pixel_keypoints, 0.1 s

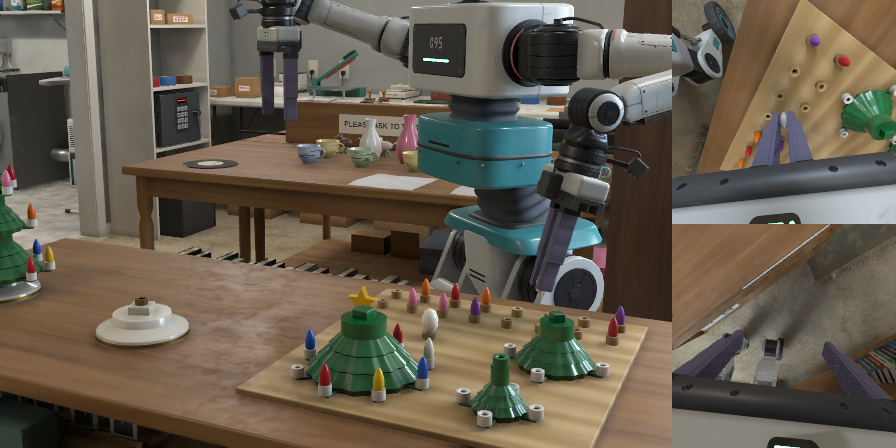R -114 -225 1722, 0 97 22, -38 -21 90, 128. L 306 84 1275, -25 95 17, 18 22 -96, 12. Base. Camera 1203, 0 -97 -23

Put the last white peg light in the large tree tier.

R441240500 L702453484681574485674567482 B500500500
